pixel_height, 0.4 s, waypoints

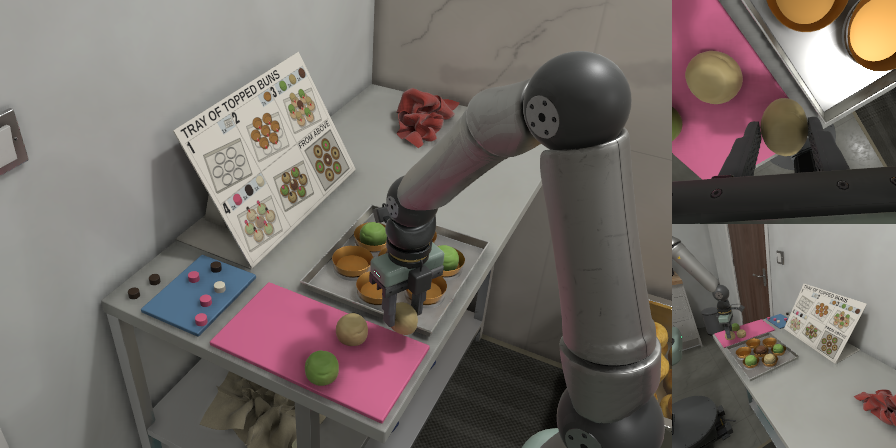R 112 791 834, 0 100 0, 86 0 50, 45. Base. Camera 863, 0 59 81, 100 0 0

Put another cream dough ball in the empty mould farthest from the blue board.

R421273079500500500498 B500500500
